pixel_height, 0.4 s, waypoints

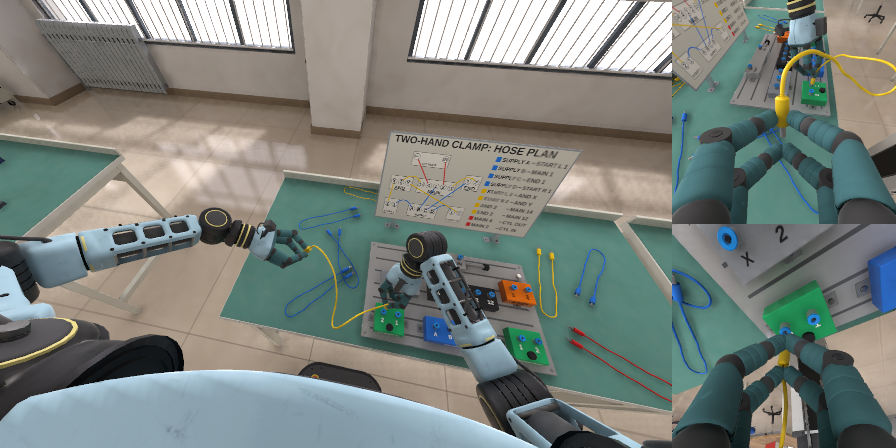R 160 652 208, -22 94 -25, 76 0 -65, 0, tips 19 -3 130, 19 5 132, -19 5 132, -19 -6 132. L -96 538 295, 85 53 -4, -5 0 -100, 5, tips 19 9 130, 19 -12 130, -19 -6 130, -19 4 130. Base. Camera 765, 0 81 59, 100 0 0

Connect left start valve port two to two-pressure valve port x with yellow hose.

R388298105490500509500t500532475i500453453m500455455r500547454 L300253227500500500495t500486493i500528483m500526484r500475483 B500500500
